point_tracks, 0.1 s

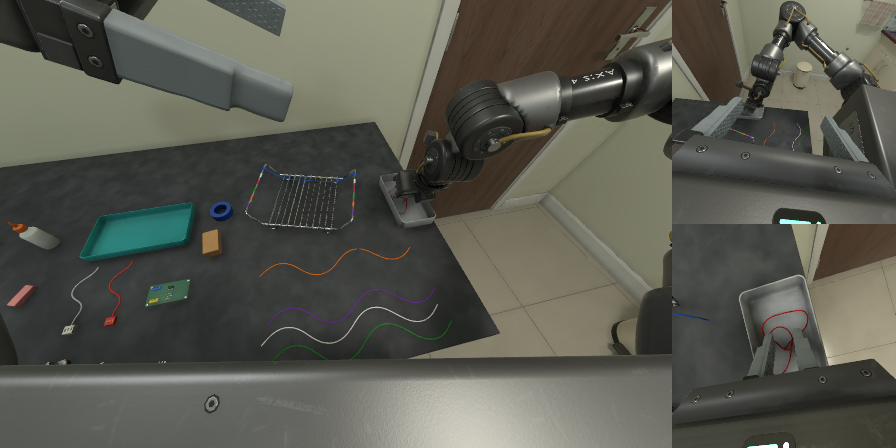R 183 -82 591, -8 12 99, 99 -13 10, 26. L -47 -121 154, 88 12 46, 15 85 -51, 110. Camera 1261, 0 -59 -81
0: (426.1, 176.9, 0.473)
1: (395.8, 192.8, 0.589)
2: (412.5, 190.7, 0.594)
10: (-11.1, -84.4, 0.099)
11: (266.5, 100.4, 0.121)
12: (267.2, 10.8, 0.186)

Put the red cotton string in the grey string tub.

0: (429.8, 171.3, 0.457)
1: (397.9, 188.8, 0.573)
2: (415.0, 186.7, 0.577)
10: (-11.7, -84.8, 0.098)
11: (266.5, 100.4, 0.121)
12: (267.2, 10.7, 0.186)
